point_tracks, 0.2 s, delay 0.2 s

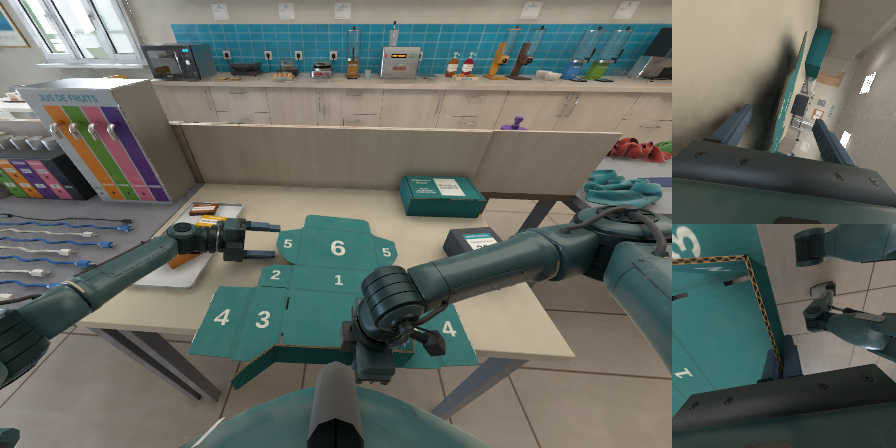R 40 246 415, -13 75 65, 0 65 -76, 3. L -171 49 629, 92 7 39, 29 -78 -55, 84. Base. Head 0 40. Camera 501, 0 -77 -64
0: (373.0, 329.2, 0.338)
1: (356.5, 352.8, 0.424)
2: (357.5, 366.5, 0.407)
10: (223.4, 239.0, 0.582)
11: (275.0, 226.1, 0.600)
12: (269.5, 254.4, 0.658)
base: (0.000, 0.000, 0.000)
head: (-0.001, 0.699)

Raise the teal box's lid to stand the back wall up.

0: (373.4, 329.1, 0.338)
1: (356.6, 353.5, 0.423)
2: (357.4, 365.7, 0.408)
10: (250.7, 234.2, 0.595)
11: (300.6, 221.9, 0.612)
12: (292.9, 249.9, 0.670)
head: (-0.001, 0.701)
